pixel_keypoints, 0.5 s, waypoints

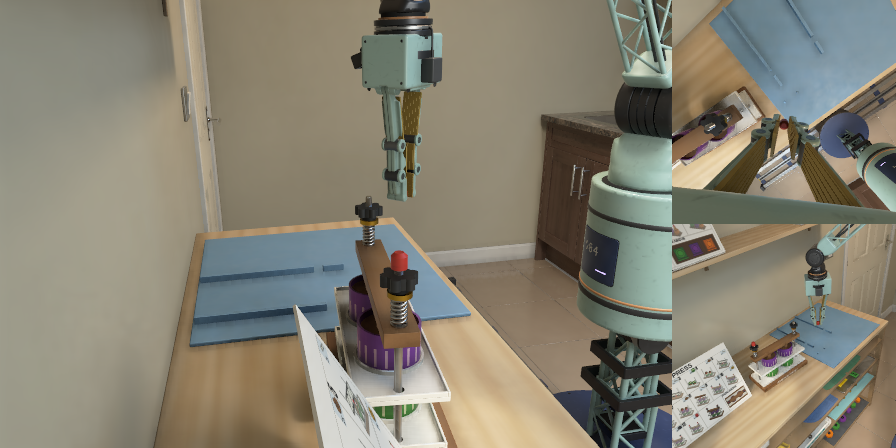R 110 -66 929, 3 94 33, 58 -28 76, 17. Camera 486, -3 -95 -32

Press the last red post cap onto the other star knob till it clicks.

R538292379533417385543411381
